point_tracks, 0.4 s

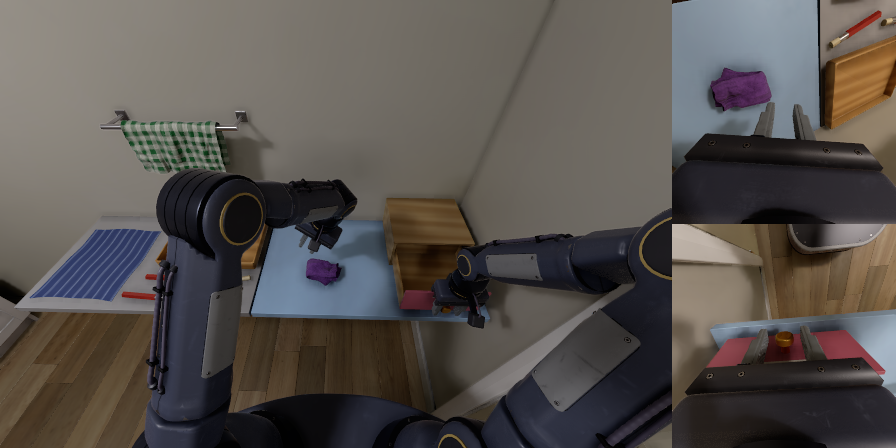R 291 228 678, 0 68 74, -100 -2 2, 46. L -81 64 744, -38 53 75, -86 -51 -7, 26. Base. Camera 1483, 0 -70 -71
0: (461.6, 286.9, 0.590)
1: (457.9, 309.5, 0.678)
2: (432.6, 309.0, 0.679)
10: (321.1, 222.9, 0.653)
11: (300.0, 241.0, 0.742)
12: (313.7, 249.0, 0.746)
base: (0.000, 0.000, 0.000)

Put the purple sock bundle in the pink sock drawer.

0: (461.6, 287.0, 0.589)
1: (457.8, 309.6, 0.677)
2: (432.5, 309.0, 0.679)
10: (277.9, 207.2, 0.651)
11: (268.1, 232.5, 0.741)
12: (282.9, 238.2, 0.740)
